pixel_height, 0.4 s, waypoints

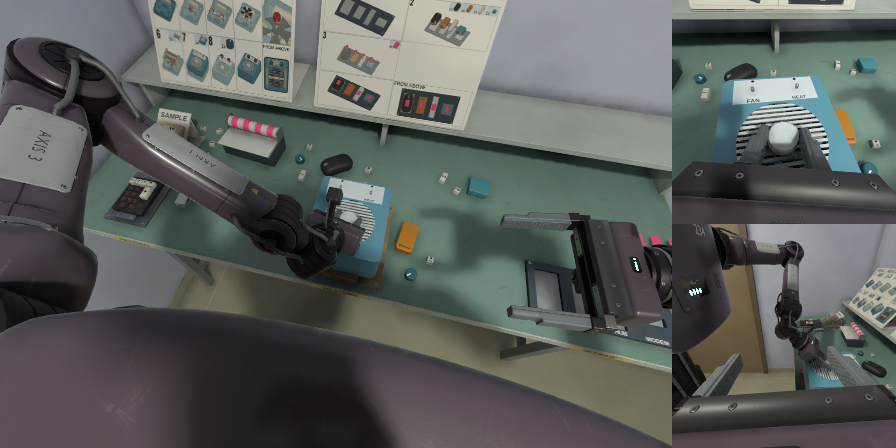R 223 339 140, -96 21 19, 19 -5 98, 110. L 26 569 344, 32 63 70, 90 2 -43, 40. Base. Camera 702, 0 86 50, 100 0 0

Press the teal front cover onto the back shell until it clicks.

R515263362500500500500 L347219129500500499514 B500500500
